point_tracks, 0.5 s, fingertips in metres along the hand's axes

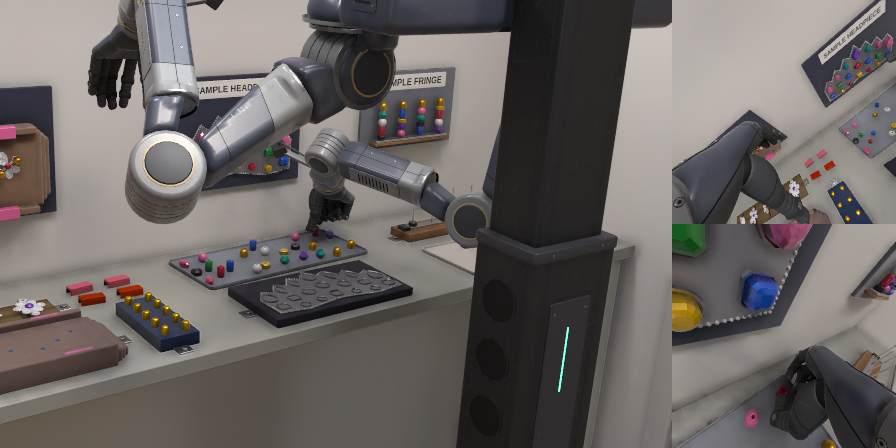R -40 10 1875, -24 88 41, 33 -32 89, 12, tips 18 28 107, 17 66 108, 6 44 74, -10 40 66, -21 39 60. L -300 -173 1392, -5 95 31, 57 28 -77, 96, tips 15 12 123, 21 -106 124, 4 -106 125, -13 -107 122, -28 -104 102. Base. Camera 1434, 6 -95 -31
0: (329.2, 174.0, 1.826)
1: (312.2, 230.5, 1.861)
2: (317.7, 225.4, 1.889)
3 thumb: (0.018, 0.028, 0.107)
4 index: (0.017, 0.066, 0.108)
5 middle: (0.006, 0.044, 0.074)
6 ring: (-0.010, 0.040, 0.066)
7 little: (-0.021, 0.039, 0.060)
10: (132.3, 25.0, 1.355)
11: (149.6, 114.2, 1.347)
12: (118.5, 99.6, 1.437)
13 thumb: (0.015, 0.012, 0.123)
14 index: (0.021, -0.106, 0.124)
15 middle: (0.004, -0.106, 0.125)
16 ring: (-0.013, -0.107, 0.122)
17 little: (-0.028, -0.104, 0.102)
base: (0.000, 0.000, 0.000)

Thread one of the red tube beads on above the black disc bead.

0: (328.7, 181.7, 1.832)
1: (312.6, 237.1, 1.871)
2: (316.5, 233.3, 1.891)
3 thumb: (0.018, 0.033, 0.107)
4 index: (0.019, 0.057, 0.108)
5 middle: (0.006, 0.043, 0.073)
7 little: (-0.022, 0.040, 0.059)
10: (132.4, 24.9, 1.354)
11: (149.5, 114.2, 1.347)
12: (118.5, 99.6, 1.437)
